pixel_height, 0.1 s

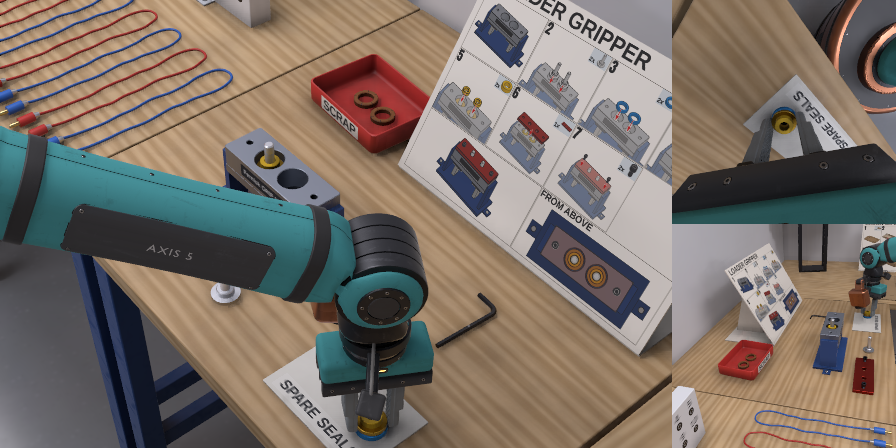R 37 930 663, 0 100 0, -99 0 -16, 33. Camera 956, 0 70 72, 100 0 0

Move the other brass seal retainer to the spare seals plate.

R371414026500500500513
